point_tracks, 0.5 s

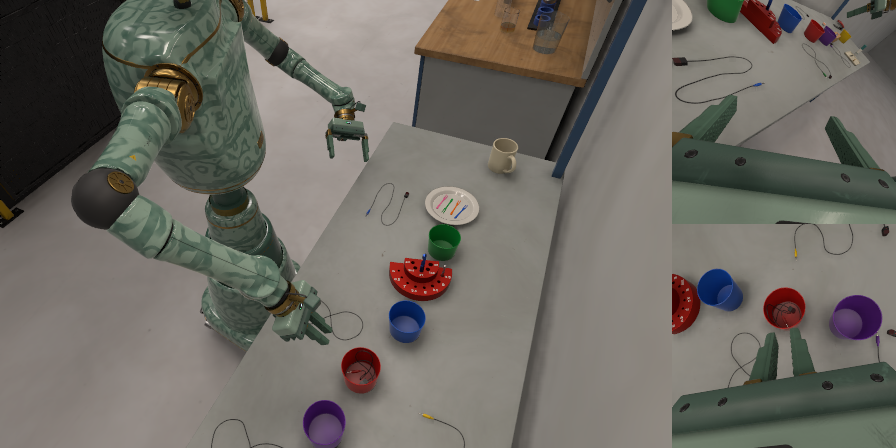R -25 233 928, 58 63 51, -23 73 -64, 17. L 43 -218 1411, 10 95 -31, -92 -3 -40, 110. Base. Camera 1033, -2 -66 -75
0: (286.8, 302.7, 0.867)
1: (325.1, 325.7, 0.940)
2: (320.8, 341.2, 0.917)
10: (344.3, 122.0, 1.448)
11: (329.6, 152.9, 1.385)
12: (366.4, 156.7, 1.436)
base: (0.000, 0.000, 0.000)

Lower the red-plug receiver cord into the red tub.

done
